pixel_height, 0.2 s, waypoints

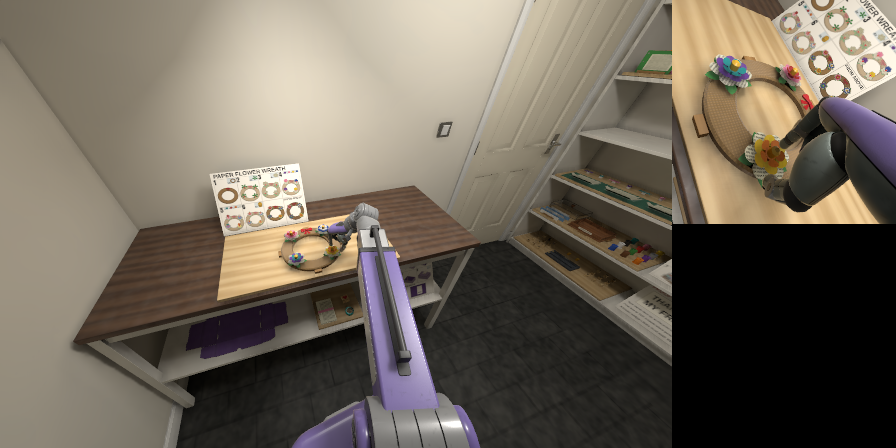R 1 639 658, -1 100 1, -79 -1 61, 18, tips 15 22 122, 15 73 123, 6 37 86, -8 32 78, -18 33 70. Base. Camera 735, 0 62 78, 100 0 0

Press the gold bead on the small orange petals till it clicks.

R338237135499500499516t500489500i500513499m500500499r500500500l500500501 B500500500
